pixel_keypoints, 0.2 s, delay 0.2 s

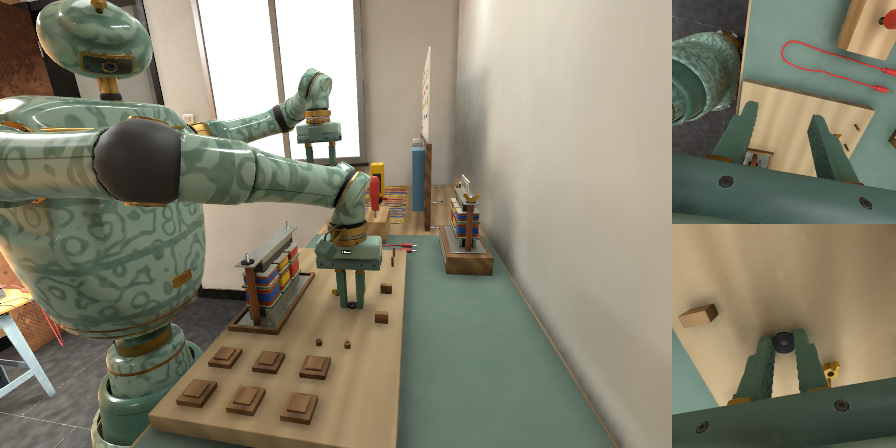R 30 142 597, 7 95 30, -97 0 23, 20. L -38 -148 880, 7 96 28, 97 -1 -23, 48. Base. Camera 348, -7 -95 -29

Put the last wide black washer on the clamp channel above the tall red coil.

R507501495521593496503592494 L482349500 B500500500
